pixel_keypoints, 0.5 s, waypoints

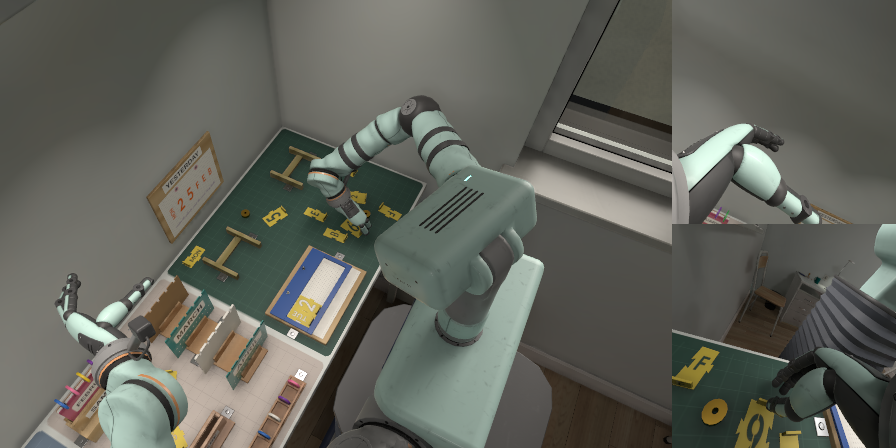R 69 3 1378, 19 37 91, 58 71 -41, 12, tips 12 27 105, 20 51 105, 6 52 105. L -305 79 679, 1 -64 77, 100 2 0, 81, tips 13 10 103, 18 -89 104, 3 -89 105. Base. Camera 1196, 0 -55 -83

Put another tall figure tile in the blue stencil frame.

R524464505527488504526507500t500500500i500500500m500501500 L239698500312586500238584500 B500500500
